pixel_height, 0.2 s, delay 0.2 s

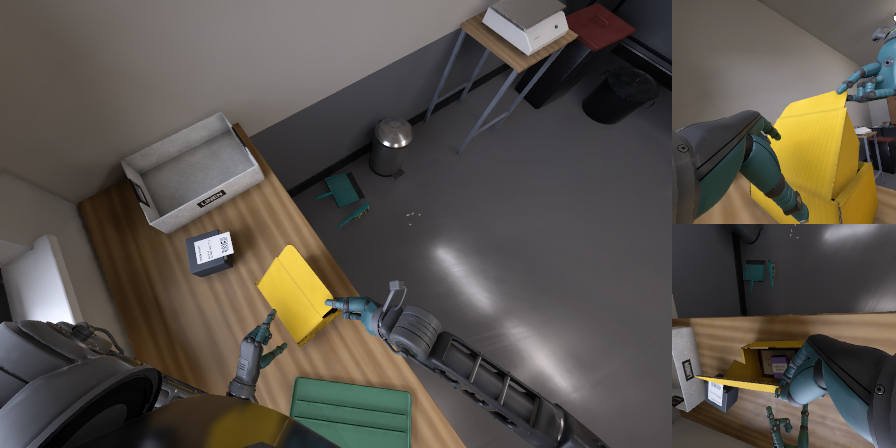R -11 666 55, -96 25 14, 28 94 21, 0, tips 15 41 124, 16 54 125, 7 45 63, -10 43 55. L -157 779 -9, 50 59 63, 18 64 -74, 70, tips 15 11 123, 15 -104 124, 6 -43 74, -10 -40 66. Base. Head 26 69. Camera 895, 0 93 36, 100 0 0

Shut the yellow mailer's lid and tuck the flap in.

R330301229500500500500t506522490i504481491m500500500r500500500 L278328114500500500501t500500500i500500500m500500499r500500500
